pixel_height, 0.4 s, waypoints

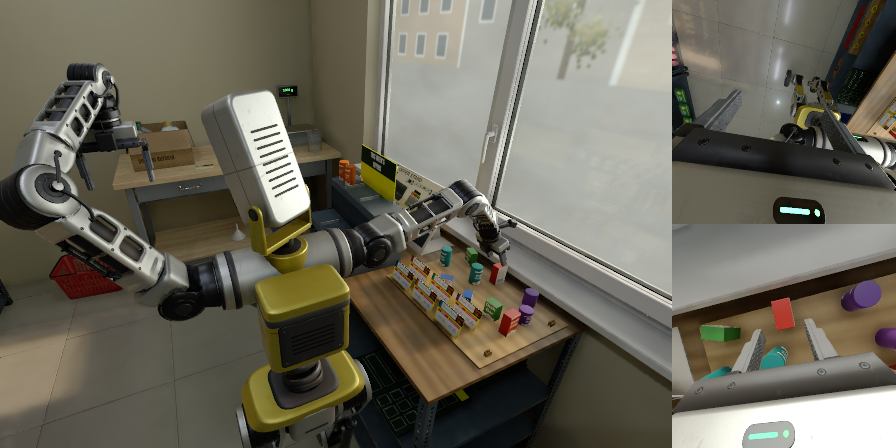R 598 746 1107, 43 88 19, 41 0 -91, 56. L -482 290 749, 0 100 0, 91 0 42, 110. Base. Camera 874, 0 48 88, 100 0 0

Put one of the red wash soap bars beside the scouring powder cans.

R498267079 L120179584 B500500500
